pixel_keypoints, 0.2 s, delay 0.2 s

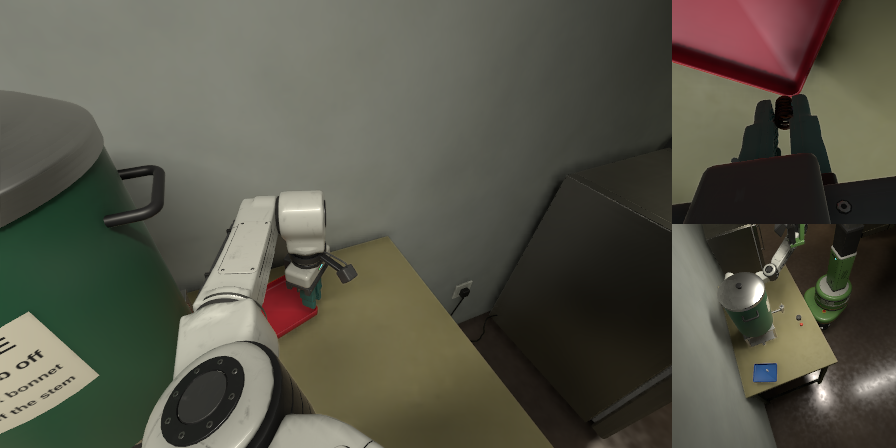R -51 156 650, 1 77 64, 40 -59 70, 14. Base. Head -20 40. Camera 605, 0 -76 -64

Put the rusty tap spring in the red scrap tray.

R452557555454618554461604546 B500500500
